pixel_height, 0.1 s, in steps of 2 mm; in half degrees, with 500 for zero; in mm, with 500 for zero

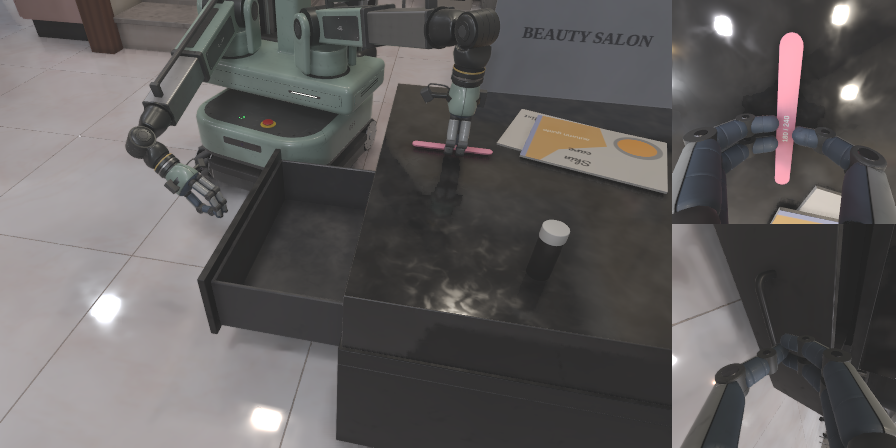R -282 710 896, 74 59 -33, 54 -81 -24, 0, tips 0 -4 144, 12 4 146, -12 4 146. L 252 502 851, 0 100 1, 20 -1 98, 13, tips 0 17 129, 12 -13 130, -12 -13 130. Camera 944, 1 64 77, 100 -1 0

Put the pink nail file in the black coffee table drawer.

Rt500501500i500500500m500500500 L454139232500500500487t500497499i500503499m500503499
